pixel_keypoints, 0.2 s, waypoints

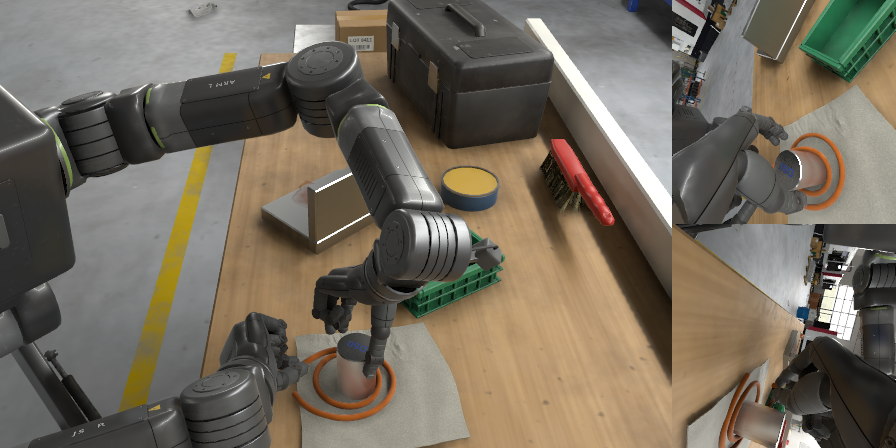R -50 167 839, 63 14 77, -65 -44 62, 0, tips 15 39 125, 17 55 127, 6 45 63, -10 43 56, -22 41 51. L 21 147 857, -18 89 42, 42 45 -78, 73, tips 15 -3 124, 24 -91 126, 6 -91 125, -10 -40 66, -21 -39 60. Camera 1503, 0 -81 -58

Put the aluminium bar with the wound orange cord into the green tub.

R382710500t501515495i502484494m500500500r500500500l500500500 L535567511534728509500658512t500500500i500500500m500500500r500500500l501500499
